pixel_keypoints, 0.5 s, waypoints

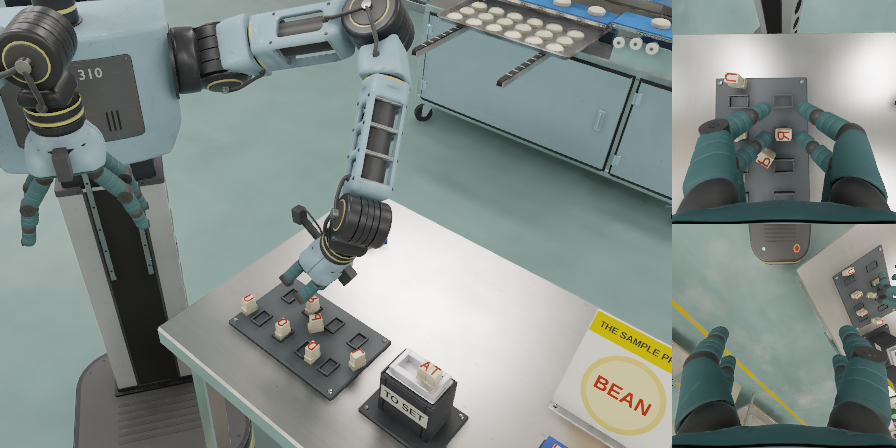R -307 -7 789, -2 77 63, 97 -15 21, 112, tips 19 -66 131, 19 66 131, -19 66 131, -19 -66 131. L -49 96 1060, -38 46 81, 68 -45 58, 26, tips 19 21 131, 19 -21 131, -19 -22 131, -19 21 131. Base. Camera 813, 2 -78 -63

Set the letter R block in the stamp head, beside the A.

R227366500194504500306480500 L497553510478588508461606511t500496500i500505500m500505500r500495500 B500500500
